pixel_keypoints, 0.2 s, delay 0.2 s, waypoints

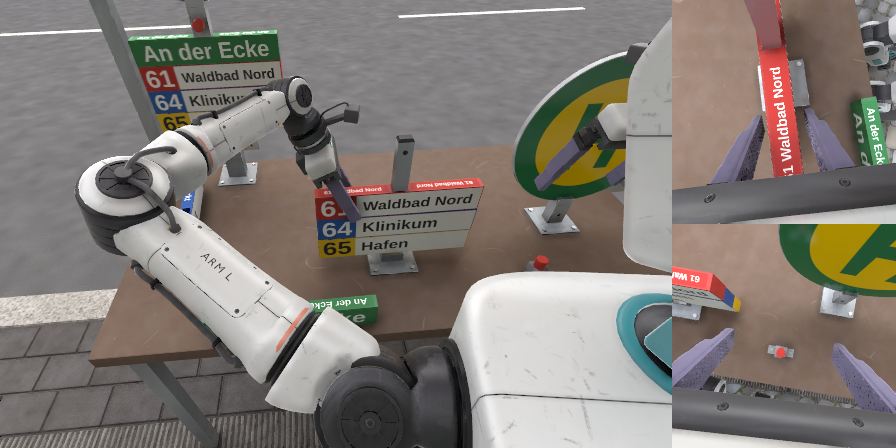R 432 -79 643, -6 43 90, 99 -8 10, 128. L 33 -38 747, 42 63 65, 9 69 -72, 53. Base. Camera 664, -2 -72 -69

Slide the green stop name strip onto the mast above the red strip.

R794366501702436500778428500 L477376450507466449504428459 B499500500
